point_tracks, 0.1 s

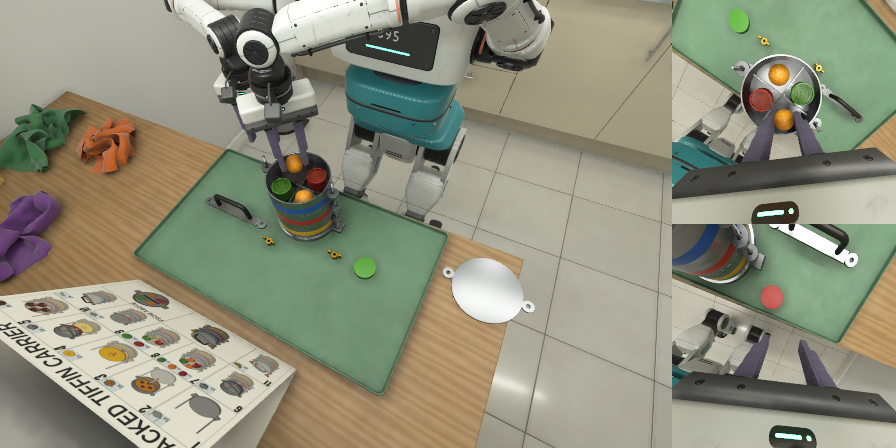R -184 -222 848, 8 51 85, -97 -16 18, 55. L -90 -132 696, 8 52 85, -95 30 -9, 36. Base. Camera 679, -7 -51 -85
0: (249.0, 97.3, 0.746)
1: (276.8, 138.2, 0.841)
2: (249.7, 135.0, 0.855)
10: (279.7, 114.8, 0.594)
11: (279.5, 163.8, 0.693)
12: (305.2, 156.3, 0.698)
base: (0.000, 0.000, 0.000)

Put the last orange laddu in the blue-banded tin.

0: (249.0, 97.4, 0.746)
1: (276.8, 138.2, 0.841)
2: (249.7, 135.0, 0.855)
10: (281.4, 120.8, 0.606)
11: (281.8, 168.0, 0.705)
12: (305.4, 161.1, 0.710)
